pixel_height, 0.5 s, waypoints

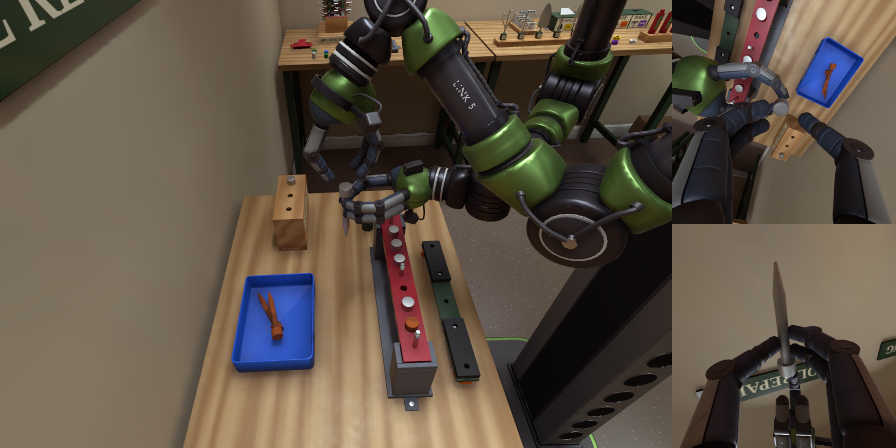R 9 413 479, -95 8 -29, 29 -1 -96, 5, tips 0 -11 143, 12 11 146, -12 11 146. L 1 337 471, -1 100 0, -93 0 -37, 31, tips 0 25 146, 12 -24 147, -12 -23 146. Base. Camera 684, -2 69 72, 100 3 0

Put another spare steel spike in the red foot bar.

R350202274500499504495t500525486i500476488m500476487 L343169347500500500500t500500500i500499500m500500500 B500500500
